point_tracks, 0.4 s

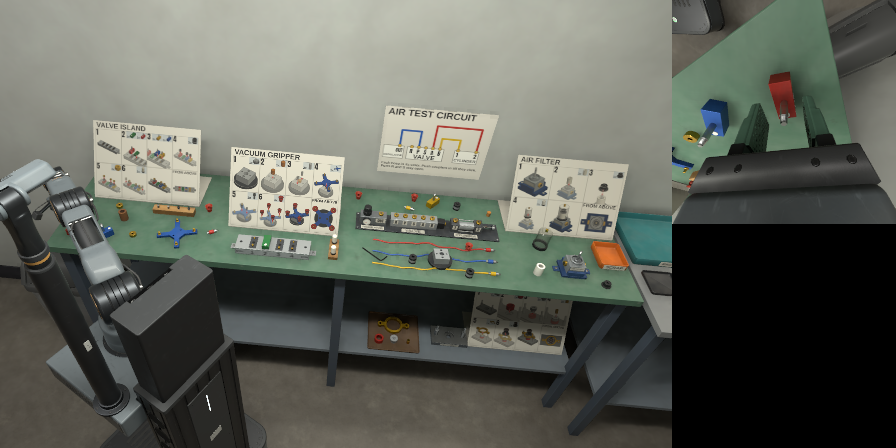R -963 -15 1796, -5 73 68, -93 -28 23, 44. Base. Camera 1323, 5 -73 -68
0: (59.4, 193.3, 1.715)
1: (77.4, 221.2, 1.789)
2: (63.1, 216.3, 1.804)
base: (0.000, 0.000, 0.000)

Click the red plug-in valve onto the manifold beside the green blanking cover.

0: (62.7, 200.9, 1.737)
1: (80.3, 228.1, 1.811)
2: (66.2, 223.2, 1.826)
